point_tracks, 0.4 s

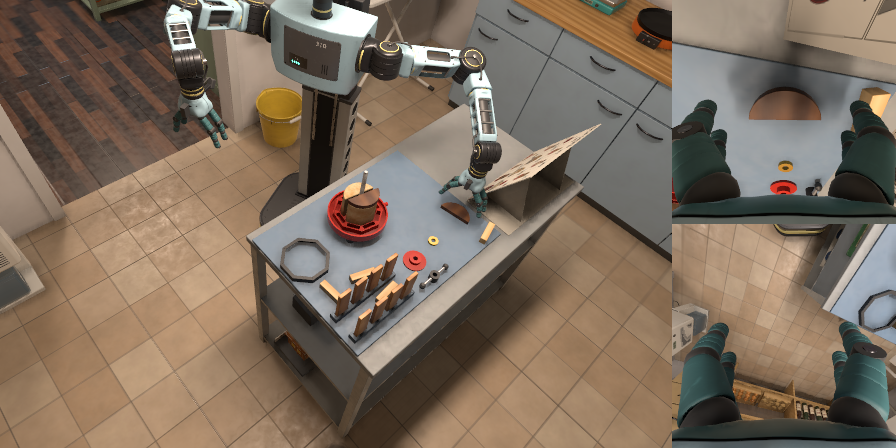R -379 -257 1331, -9 59 80, 91 37 -17, 112, tips 19 -66 131, 19 66 131, -19 66 131, -19 -66 131. L 432 -79 1628, -14 63 76, 77 55 -31, 112, tips 19 75 126, 19 -76 125, -19 -74 126, -19 75 126. Base. Camera 1285, 9 -60 -80
0: (192.9, 96.1, 1.235)
1: (179.0, 123.0, 1.342)
2: (219.8, 138.8, 1.319)
3: (0.019, -0.066, 0.131)
4: (0.019, 0.066, 0.131)
5: (-0.019, 0.066, 0.131)
6: (-0.019, -0.066, 0.131)
10: (474.1, 174.9, 1.537)
11: (478.0, 210.3, 1.607)
12: (445.0, 189.6, 1.649)
13: (0.019, 0.075, 0.126)
14: (0.019, -0.076, 0.125)
15: (-0.019, -0.074, 0.126)
16: (-0.019, 0.075, 0.126)
base: (0.000, 0.000, 0.000)

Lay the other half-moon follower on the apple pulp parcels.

0: (192.7, 96.2, 1.235)
1: (178.8, 123.1, 1.342)
2: (219.6, 138.9, 1.319)
10: (473.3, 176.2, 1.543)
11: (477.5, 211.3, 1.613)
12: (444.5, 190.9, 1.655)
15: (-0.019, -0.075, 0.126)
16: (-0.019, 0.074, 0.126)
